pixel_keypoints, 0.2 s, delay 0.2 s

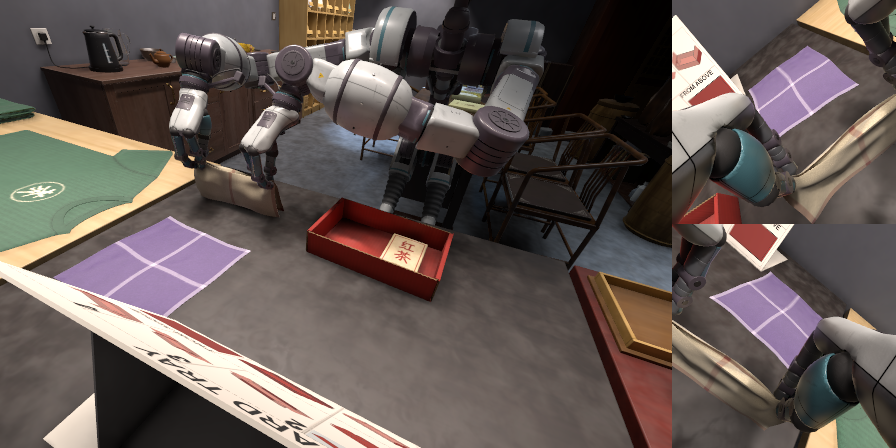R -348 -159 781, -7 77 64, -23 61 -76, 0, tips 16 46 153, 26 61 154, 6 63 154. L -170 -106 732, -5 78 63, 49 -53 69, 0, tips 21 -45 154, 30 -62 155, 5 -61 153. Base. Camera 1271, 10 -82 -56

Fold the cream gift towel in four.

R343360478360421489355428490t508525491i503483493m501493497 L413386477425450489420457491t503474490i499518492m501505497 B500500500
